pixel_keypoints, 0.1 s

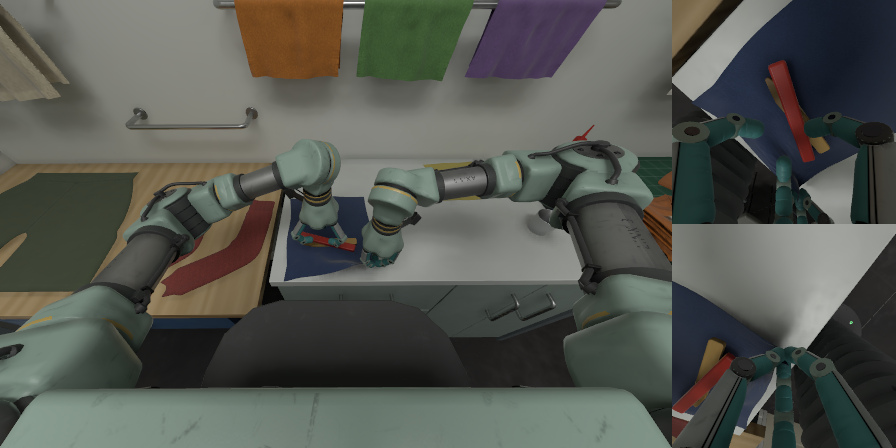R 101 93 570, 0 62 79, 1 79 -62, 0, tips 0 -6 148, 6 3 149, -9 5 150. L -38 35 598, 1 62 78, 10 -78 62, 48, tips 0 32 133, 28 -16 132, -27 -16 133. Base. Head 0 52. Camera 970, 0 -62 -79

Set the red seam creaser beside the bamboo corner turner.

R546512500537542512540564487t500520487i474485480m528484480 L472470473479502478475533476t500500500i501500500m500500499 B500500500
